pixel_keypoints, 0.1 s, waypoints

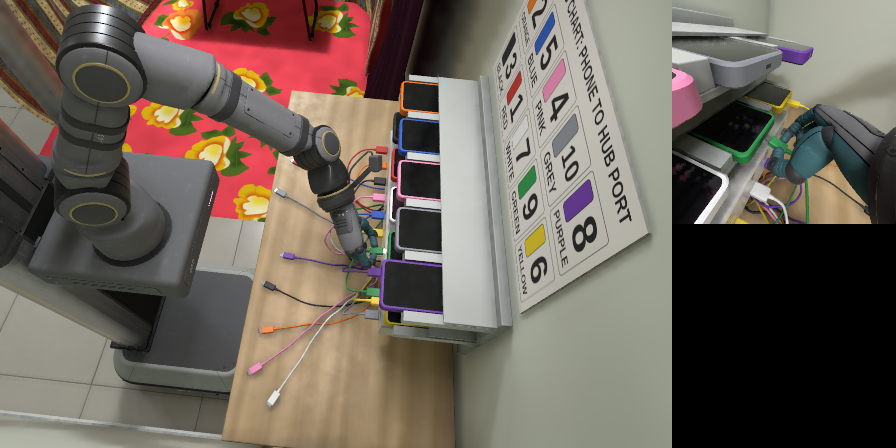R 70 53 751, 55 46 70, -11 87 -48, 4, tips 16 27 91, 15 48 92, 5 37 54. Base. Camera 832, 4 -46 -89

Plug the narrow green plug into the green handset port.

R504497501540536499539549502t500504499i500497498m500500500 B501500500
